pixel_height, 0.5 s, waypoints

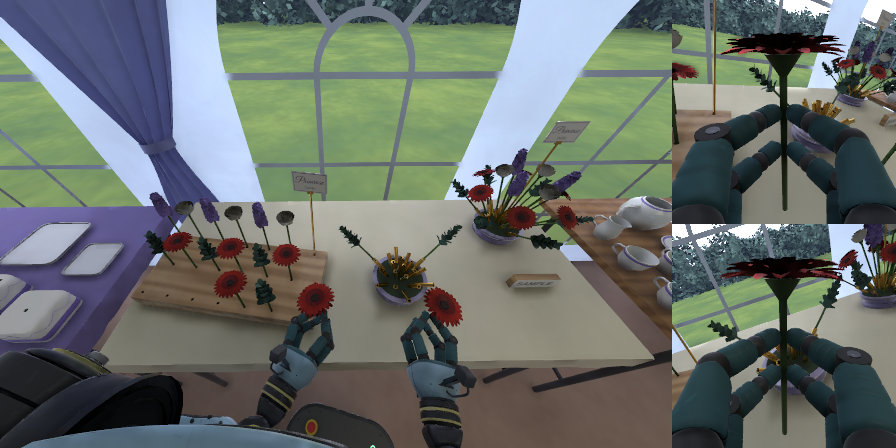R 186 484 176, 14 7 99, 95 26 -15, 2, tips 19 -10 131, 19 9 131, -19 9 131, -19 -9 132. L -36 501 192, 45 5 89, 88 -19 -43, 2, tips 19 9 131, 19 -9 131, -19 -9 131, -19 10 131. Base. Camera 681, 0 72 69, 100 0 0

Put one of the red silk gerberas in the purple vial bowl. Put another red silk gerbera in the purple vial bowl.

R423321198500500500498t500503499i500495498m500495498r500506498 L318317180500500500498t500497499i500505498m500505498r500496498 B501493493
